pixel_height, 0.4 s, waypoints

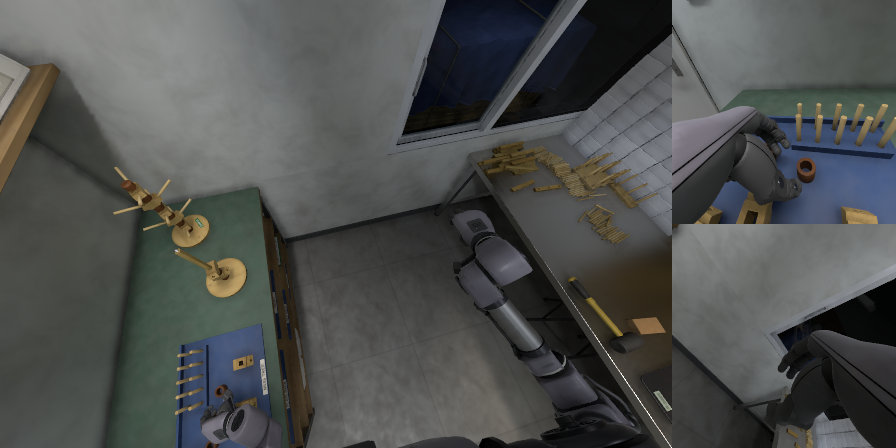R 371 615 281, 34 90 26, -27 -17 95, 43, tips 15 18 124, 23 76 125, 5 76 125, -11 40 66, -27 38 59. L -373 902 -198, -33 88 35, 74 1 67, 43, tips 15 -17 124, 23 -76 125, 5 -76 125, -11 -40 66, -27 -38 59. Base. Camera 985, 0 90 44, 100 0 0

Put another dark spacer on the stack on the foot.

R458229370500500500500t500500500i500500500r500501499l500500500 L219396052500499499501t500499500i500501500m500500500r500500499l500500500 B500500500
